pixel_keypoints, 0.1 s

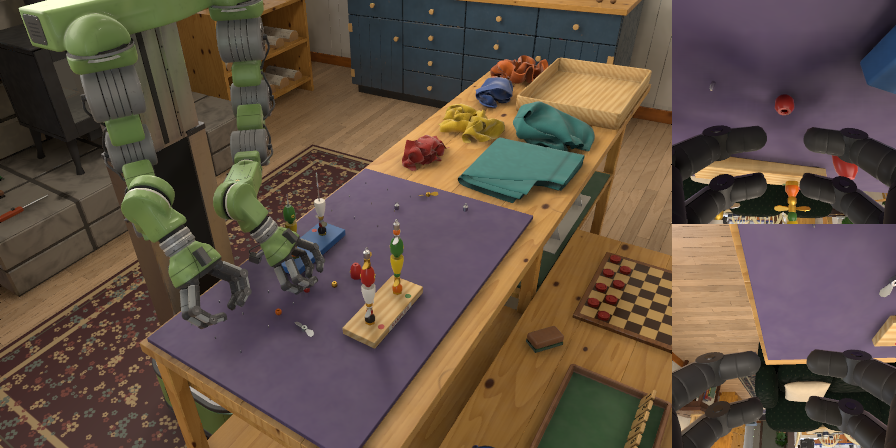R -193 167 1045, 56 82 12, 59 -49 65, 30, tips 18 -23 131, 18 23 131, -18 23 131, -18 -23 131. L -49 127 1289, 66 70 27, 28 -56 78, 23, tips 18 20 130, 18 -19 130, -18 -20 130, -18 19 131. Base. Camera 1679, -7 -82 -57

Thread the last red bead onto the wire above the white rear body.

R356555500385646502402624498t500500500i500500500m500500500r500500500 L441531504480578501476593506t500500499i500500500m500500500r500500500 B500500500
